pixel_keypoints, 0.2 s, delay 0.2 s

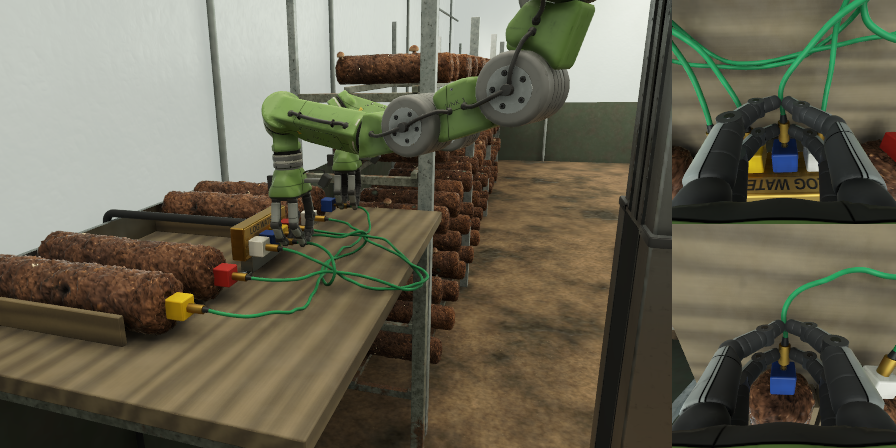R 35 -56 1433, 5 96 27, -26 28 -93, 0, tips 19 -6 146, 18 9 148, -18 12 146, -18 -11 146. L -84 31 1098, 8 96 25, -38 26 -89, 0, tips 18 4 147, 18 -11 147, -18 -11 145, -18 12 146. Base. Camera 400, -3 -96 -28

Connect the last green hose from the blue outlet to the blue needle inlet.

R504401504508465504505468504t500542465i500444441m500446448r500552451 L446435503449521501455516506t500458463i500556443m500552451r500448451 B500500500
